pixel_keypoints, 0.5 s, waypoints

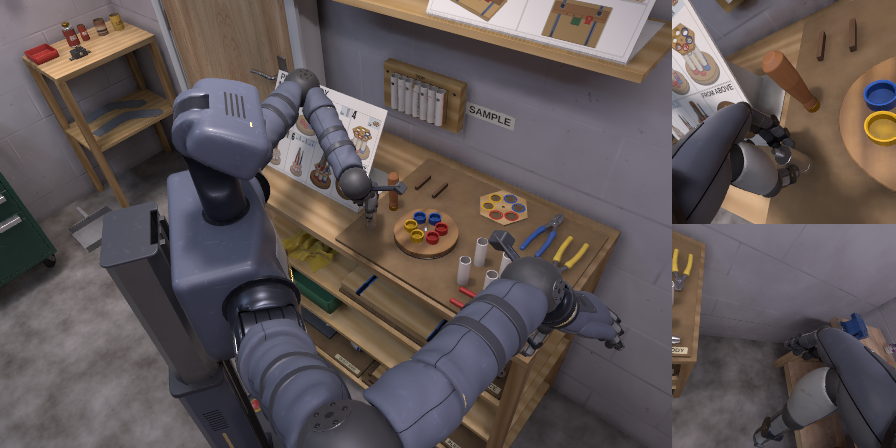R 351 177 770, 9 71 70, 96 -25 13, 96, tips 15 -12 123, 21 106 124, 4 106 125, -13 107 122, -28 104 102. L 93 -29 1348, 9 70 70, -16 71 -69, 18, tips 15 -31 124, 24 -65 125, 6 -64 126, -10 -40 64, -21 -39 58. Base. Camera 1004, -9 -71 -70

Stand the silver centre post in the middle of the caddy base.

L537408466539467472539458465t501487497i499506499m499507498r500500495l501500496 B500500500
